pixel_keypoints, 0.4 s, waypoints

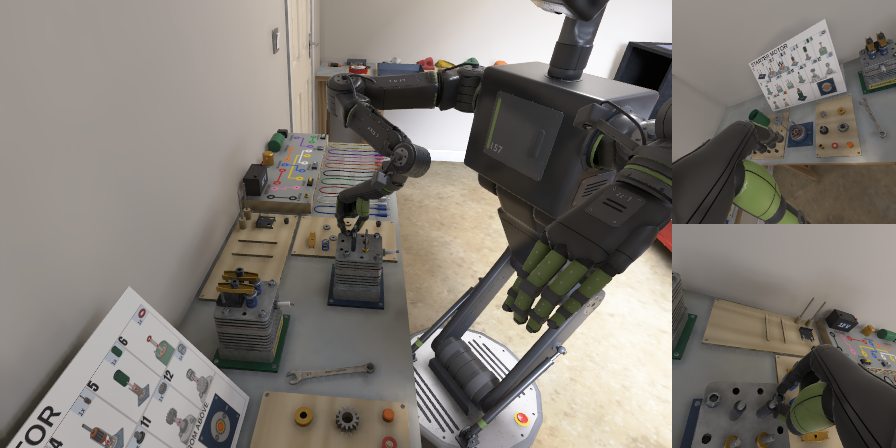R 31 14 906, -13 89 44, -85 -32 41, 1, tips 15 36 124, 16 60 125, 6 45 63, -10 43 56, -22 42 51. L 252 78 451, -2 83 56, 90 -23 36, 96, tips 15 12 123, 21 -106 124, 4 -106 125, -13 -107 122, -28 -104 102. Base. Camera 652, 2 -83 -56

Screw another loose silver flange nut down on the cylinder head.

R516435504518509505506507497t500497500i500503500m500500500r500500500l500500500 L755467500 B500500500
